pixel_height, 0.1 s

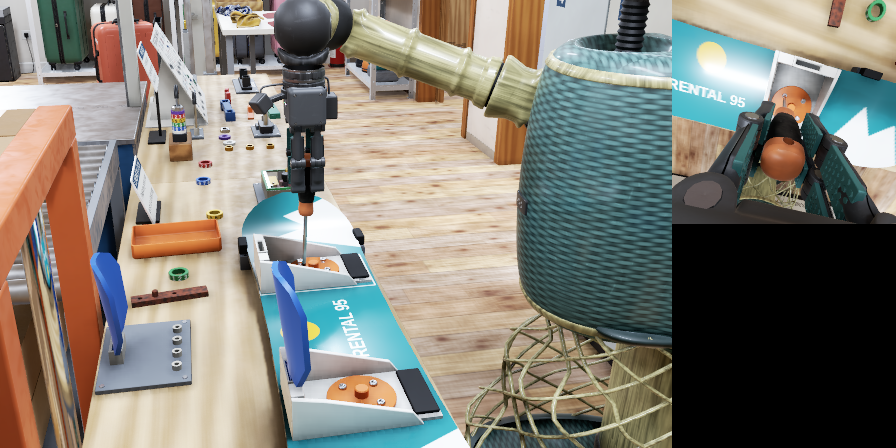R -46 374 1067, 0 100 0, -18 0 98, 31. Base. Camera 600, 0 39 92, 100 0 0

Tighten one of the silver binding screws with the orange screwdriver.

R305176224500500500491 B500500500
